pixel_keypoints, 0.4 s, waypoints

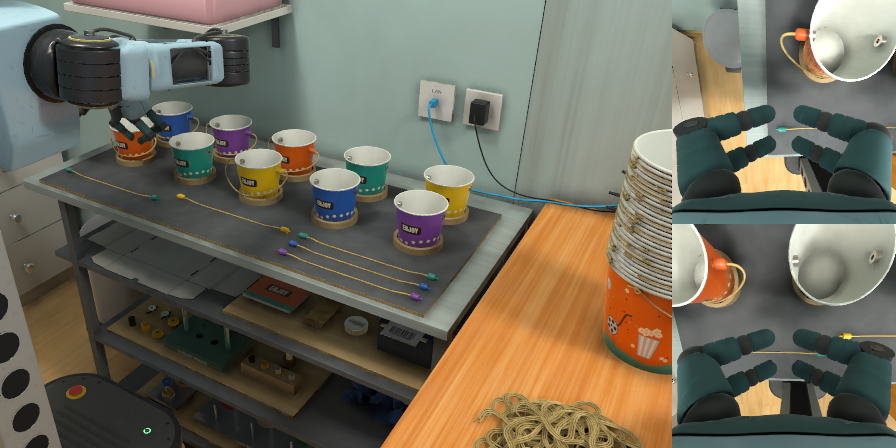R -444 -195 1507, 8 69 72, 85 33 -41, 15, tips 19 -15 109, 19 15 109, -19 16 109, -19 -15 109. L -638 -253 1606, 20 72 66, 86 19 -47, 15, tips 19 16 109, 19 -15 109, -19 -16 109, -19 16 109. Base. Camera 707, 1 -87 -50

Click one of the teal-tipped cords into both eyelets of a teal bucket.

R295326490296397476315393491t500500500i500500500m500500500r500500500 L223297492242370482242362486t500499500i500500500m500500500r500500500 B500500500
